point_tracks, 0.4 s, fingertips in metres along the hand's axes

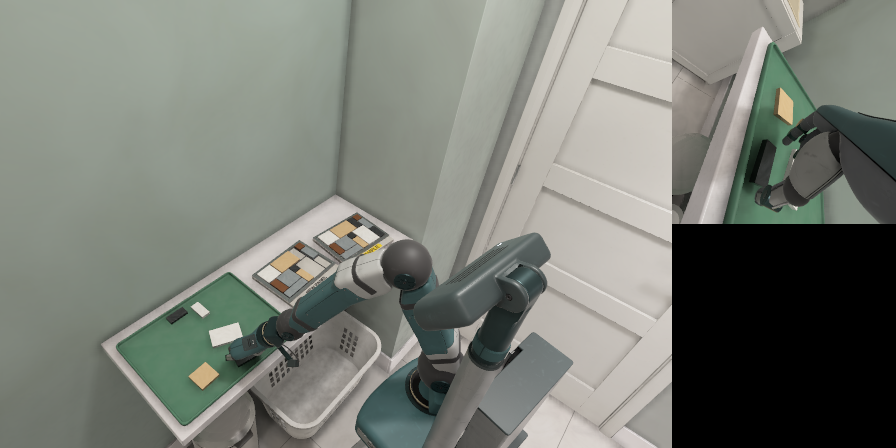R -251 356 1206, -20 40 90, -95 16 -28, 45, tips 15 5 124, 15 88 126, 7 44 74. Base. Camera 1109, 7 -75 -65
0: (244.3, 346.3, 1.098)
1: (255.4, 349.7, 1.215)
2: (231.5, 355.5, 1.197)
3 thumb: (0.015, 0.005, 0.124)
4 index: (0.015, 0.088, 0.126)
5 middle: (0.007, 0.044, 0.074)
base: (0.000, 0.000, 0.000)

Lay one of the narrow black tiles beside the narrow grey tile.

0: (251.2, 355.0, 1.097)
1: (255.1, 348.6, 1.219)
2: (232.3, 357.7, 1.193)
